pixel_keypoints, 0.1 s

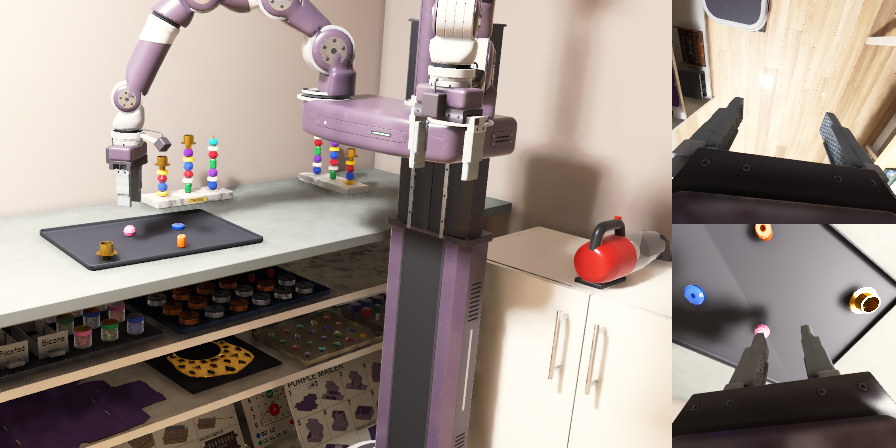R -456 -56 1734, -5 96 27, -16 26 -95, 42. L 166 -90 1219, -5 96 27, 69 23 -69, 94. Base. Camera 534, 5 -96 -26

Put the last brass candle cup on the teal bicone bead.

R287391484292467484284478483 L612296500 B500500500
